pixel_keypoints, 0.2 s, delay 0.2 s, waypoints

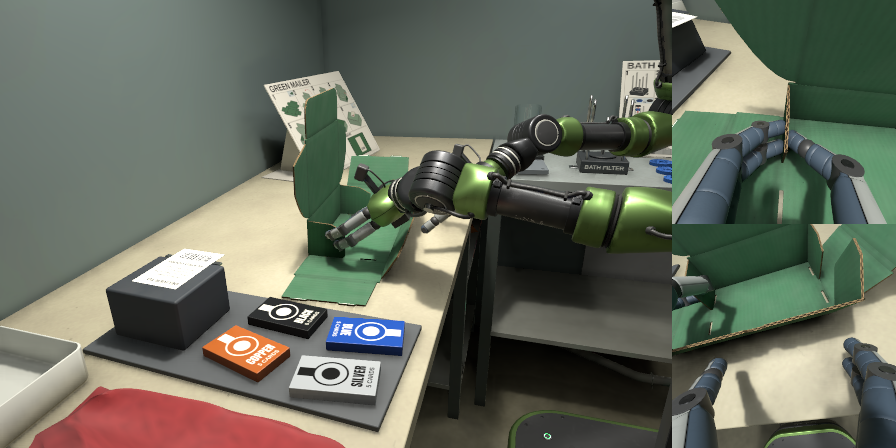R 198 -13 961, -66 59 45, 39 -25 89, 126, tips 0 -73 146, 12 72 147, -12 72 147. L 2 23 886, -76 49 42, 26 -37 89, 0, tips 0 9 144, 12 -5 145, -12 -5 144. Base. Camera 393, -4 -93 -37

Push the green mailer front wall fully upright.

R635425505578495508594471502t500500500i500501500m500500501 L552473505501521505499528505t500481490i500517492m500516491 B500500500
